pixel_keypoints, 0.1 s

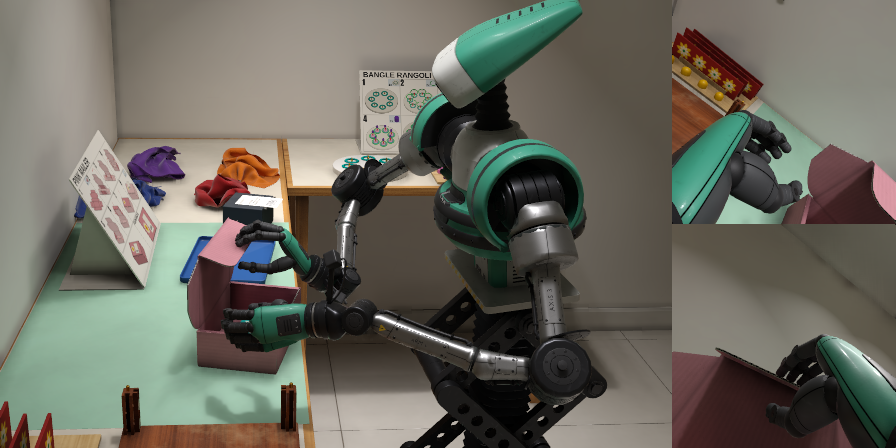R -182 58 1824, -98 12 -14, -6 -93 -36, 34, tips 15 23 124, 21 70 126, 4 73 124, -12 73 121, -28 71 110. L -164 154 1618, -62 -3 79, 78 -20 60, 36, tips 15 -21 124, 21 -72 126, 4 -72 125, -13 -73 122, -27 -74 110. Base. Camera 1688, 3 -94 -35

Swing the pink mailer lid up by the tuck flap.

R482524506425560505421516506t500498500i500507499m499505499r501505498l501504500 L445641500t500500500i500500500m500500500l500500500 B500500500
